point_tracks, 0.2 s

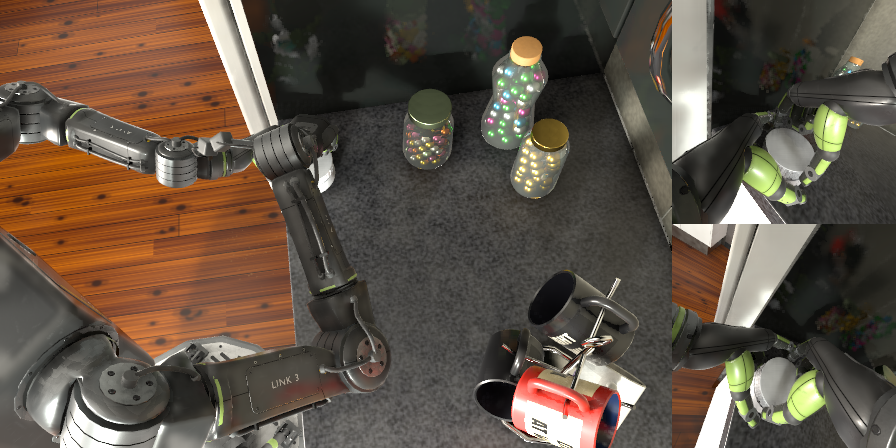R -48 -108 1059, 9 43 90, 22 -89 40, 51, tips 18 1 124, 13 90 125, 7 45 63, -10 43 56, -22 42 51. L -49 -96 1074, 83 49 27, -41 86 -30, 96, tips 15 6 124, 25 -127 113, 6 -103 126, -9 -40 60, -21 -40 54. Camera 942, -9 -44 -90
0: (297.2, 119.3, 0.951)
1: (302.3, 177.8, 1.044)
2: (312.0, 142.5, 1.073)
3: (0.018, 0.001, 0.124)
4: (0.013, 0.090, 0.125)
5: (0.007, 0.045, 0.063)
6: (-0.010, 0.043, 0.056)
7: (-0.022, 0.042, 0.051)
10: (246.9, 131.6, 1.043)
11: (292.5, 196.2, 1.057)
12: (320.7, 140.5, 1.092)
13: (0.015, 0.006, 0.124)
14: (0.025, -0.127, 0.113)
15: (0.006, -0.103, 0.126)
16: (-0.009, -0.040, 0.060)
17: (-0.021, -0.040, 0.054)

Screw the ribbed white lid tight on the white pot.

0: (297.1, 119.3, 0.951)
1: (303.4, 174.0, 1.047)
2: (311.0, 146.4, 1.070)
3: (0.017, 0.036, 0.121)
4: (0.017, 0.057, 0.121)
6: (-0.011, 0.042, 0.056)
7: (-0.021, 0.042, 0.051)
10: (246.7, 131.4, 1.042)
11: (292.4, 195.9, 1.057)
12: (320.6, 140.2, 1.091)
13: (0.016, 0.012, 0.123)
14: (0.024, -0.112, 0.121)
15: (0.006, -0.105, 0.125)
16: (-0.009, -0.038, 0.062)
17: (-0.021, -0.040, 0.055)
